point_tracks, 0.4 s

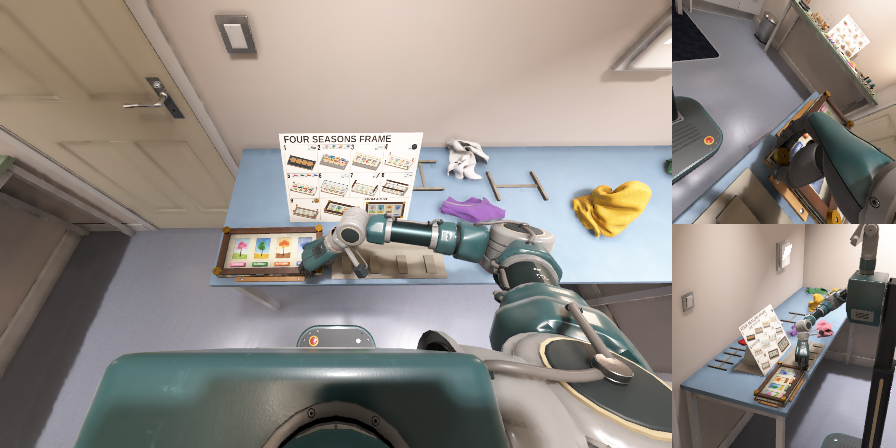R -51 137 680, 0 45 89, -94 30 -15, 30, tips 15 25 125, 24 69 126, 6 71 125, -9 40 66, -22 39 59. Base. Head 0 62. Camera 1496, 0 -47 -88
0: (314.8, 255.4, 0.573)
1: (326.0, 265.6, 0.684)
2: (310.3, 271.0, 0.676)
3: (0.015, 0.025, 0.125)
4: (0.024, 0.069, 0.126)
5: (0.006, 0.071, 0.125)
6: (-0.009, 0.040, 0.066)
7: (-0.022, 0.039, 0.059)
base: (0.000, 0.000, 0.000)
head: (0.001, 1.081)

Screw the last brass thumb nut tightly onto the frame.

0: (315.0, 255.0, 0.575)
1: (321.8, 260.8, 0.692)
2: (314.6, 275.7, 0.671)
4: (0.024, 0.068, 0.126)
5: (0.007, 0.071, 0.126)
6: (-0.009, 0.040, 0.065)
7: (-0.021, 0.039, 0.059)
